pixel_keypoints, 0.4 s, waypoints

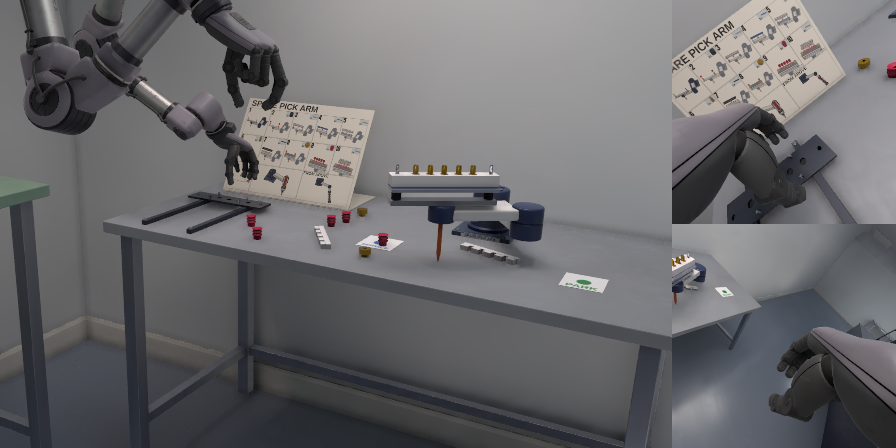R -129 -195 1204, -3 96 29, 98 9 -20, 32, tips 15 23 124, 23 71 125, 5 71 125, -11 40 66, -27 37 59. L -257 -127 2083, 5 97 23, -58 21 -79, 70, tips 15 -5 124, 24 -89 125, 5 -90 125, -15 -90 122, -37 -89 109. Base. Camera 564, 3 -96 -28

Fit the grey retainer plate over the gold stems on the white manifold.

R417197500401313500434315500t500499500i500499500m500500500r500501499l500500500 L390375519384443516404433522i500500500m500501500r500500500l500500500 B500500500
